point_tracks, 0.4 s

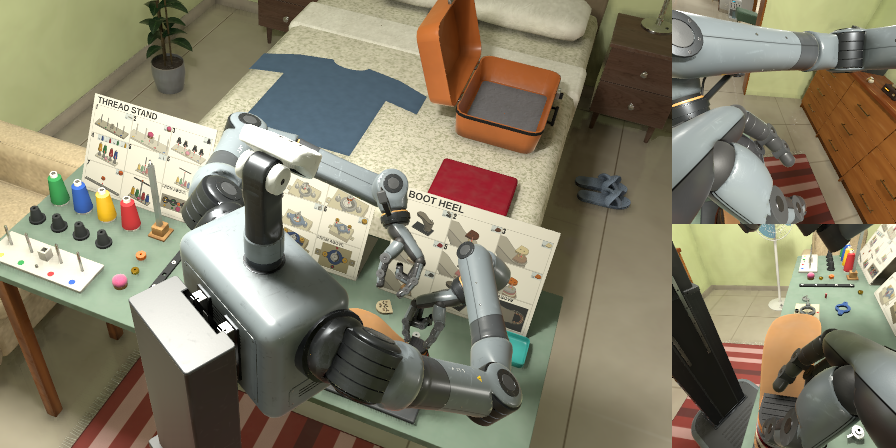R 186 259 1601, -28 95 12, -86 -30 41, 15, tips 17 24 124, 25 68 125, 6 44 73, -13 40 66. L 119 134 1511, -47 88 -10, -88 -45 15, 18, tips 17 -23 123, 26 -70 125, 6 -44 75, -13 -41 67. Base. Camera 1498, 6 -73 -69
0: (432.9, 287.4, 1.587)
1: (424.5, 340.5, 1.594)
2: (410.3, 334.7, 1.608)
3: (0.017, 0.024, 0.124)
4: (0.025, 0.068, 0.125)
5: (0.006, 0.044, 0.073)
6: (-0.013, 0.040, 0.066)
10: (416.6, 236.1, 1.523)
11: (383.1, 281.6, 1.514)
12: (398.9, 289.8, 1.508)
13: (0.017, -0.023, 0.123)
14: (0.026, -0.070, 0.125)
15: (0.006, -0.044, 0.075)
16: (-0.013, -0.041, 0.067)
base: (0.000, 0.000, 0.000)

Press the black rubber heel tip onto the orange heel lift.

0: (433.3, 286.6, 1.585)
1: (425.1, 339.8, 1.592)
2: (410.6, 334.0, 1.606)
4: (0.026, 0.068, 0.125)
5: (0.006, 0.044, 0.075)
10: (416.8, 236.1, 1.523)
11: (383.2, 281.7, 1.514)
12: (399.1, 289.9, 1.508)
